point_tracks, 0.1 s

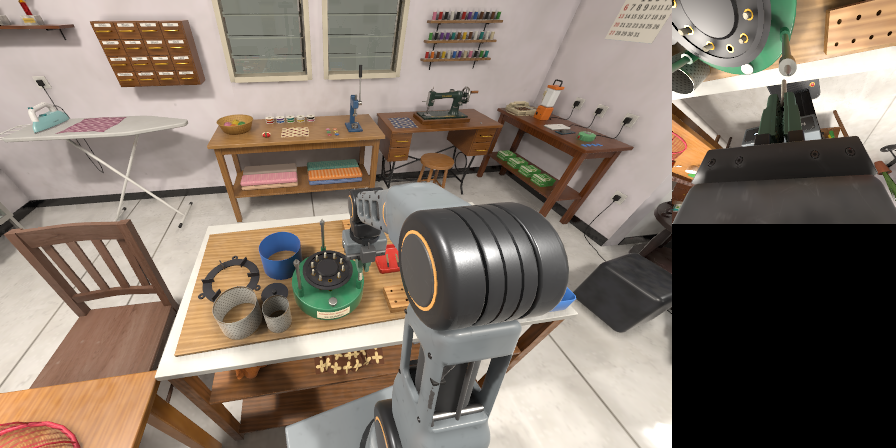R 67 103 666, 1 76 65, 98 -12 13, 6. Base. Camera 744, 0 -76 -64
0: (364.0, 228.0, 0.589)
1: (356.3, 263.6, 0.665)
2: (365.9, 262.2, 0.668)
base: (0.000, 0.000, 0.000)

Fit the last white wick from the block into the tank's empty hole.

0: (342.3, 222.5, 0.604)
1: (337.5, 257.7, 0.680)
2: (344.9, 256.8, 0.683)
